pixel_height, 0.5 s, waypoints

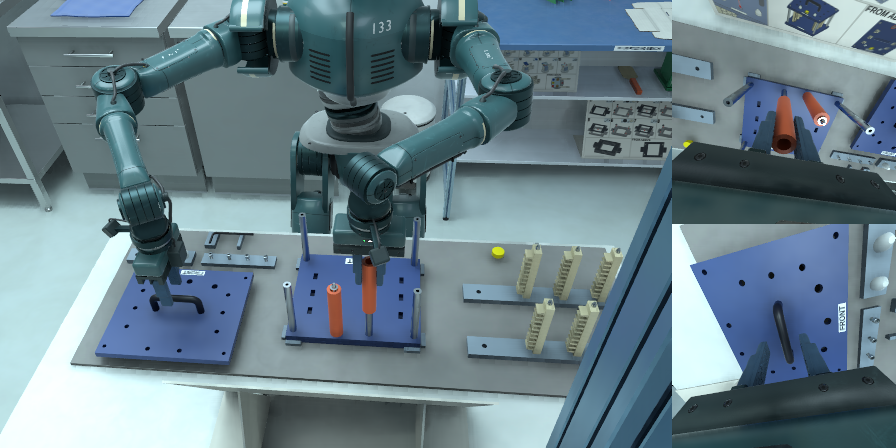R -339 804 723, 0 100 0, 9 0 100, 42. L 28 721 665, 0 100 0, -99 0 11, 24. Base. Camera 901, -3 67 74, 100 4 0

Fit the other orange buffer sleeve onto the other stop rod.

R170288098 L368301115500500500476 B500500500
